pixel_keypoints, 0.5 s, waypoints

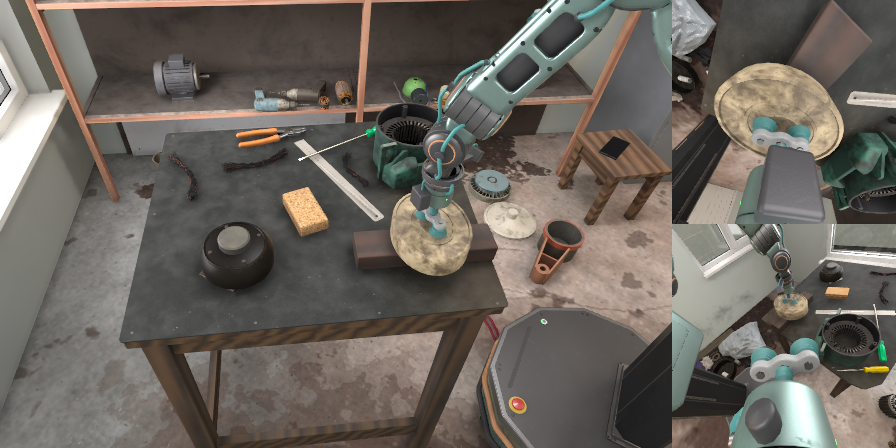R 417 -393 946, -48 87 -15, -84 -40 37, 40. L 179 -2 898, -1 69 73, -41 -66 62, 0. Camera 1530, 2 -69 -72

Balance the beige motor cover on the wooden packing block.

R733138500 L604425502585482516602514488
